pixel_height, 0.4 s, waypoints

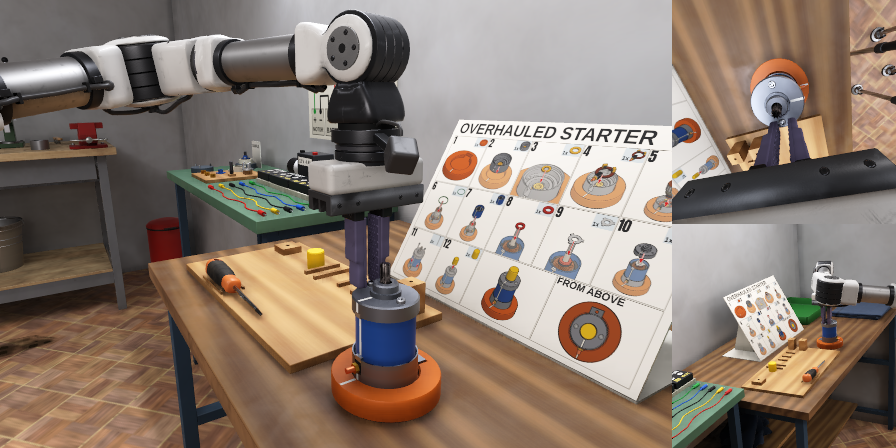R 31 176 466, 1 100 -1, -87 0 -50, 13. Camera 298, 0 25 97, 100 2 0

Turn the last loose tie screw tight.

R364273122500422500487
